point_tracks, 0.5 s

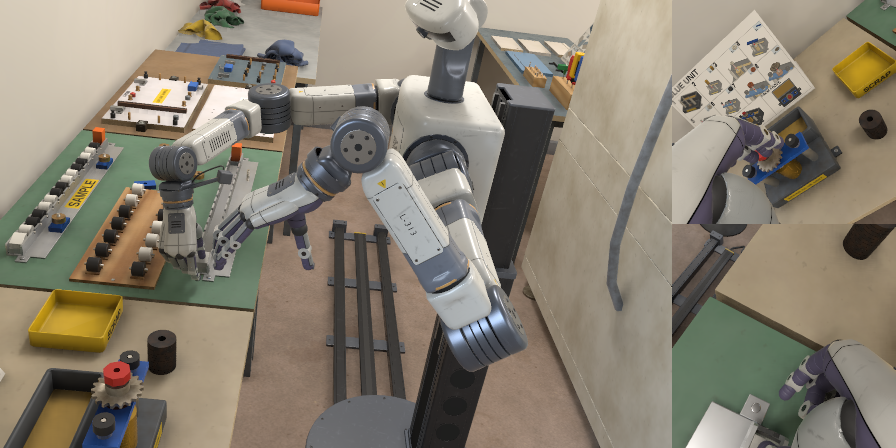R -285 85 1414, 13 64 76, -5 77 -64, 25, tips 15 19 124, 15 75 125, 6 43 74, -10 40 66, -21 39 59. L -97 46 938, -12 87 48, 99 11 6, 96, tips 15 12 123, 21 -106 124, 4 -106 125, -13 -107 122, -28 -104 102. Base. Camera 813, 12 -87 -48
0: (180.7, 227.4, 1.323)
1: (199.8, 255.2, 1.428)
2: (196.0, 272.6, 1.400)
3: (0.015, 0.019, 0.124)
4: (0.015, 0.075, 0.125)
5: (0.006, 0.043, 0.074)
6: (-0.010, 0.040, 0.066)
7: (-0.021, 0.039, 0.059)
10: (271.5, 178.3, 0.881)
11: (306.7, 261.0, 0.941)
12: (222.7, 252.2, 0.935)
13: (0.015, 0.012, 0.123)
14: (0.021, -0.106, 0.124)
15: (0.004, -0.106, 0.125)
16: (-0.013, -0.107, 0.122)
17: (-0.028, -0.104, 0.102)
base: (0.000, 0.000, 0.000)

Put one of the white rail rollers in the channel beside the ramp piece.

0: (196.3, 190.9, 1.365)
1: (213.8, 224.4, 1.465)
2: (208.4, 239.4, 1.435)
3: (0.014, 0.020, 0.125)
5: (0.006, 0.044, 0.074)
6: (-0.010, 0.041, 0.066)
10: (269.6, 177.4, 0.881)
11: (305.1, 260.2, 0.942)
12: (221.1, 251.5, 0.935)
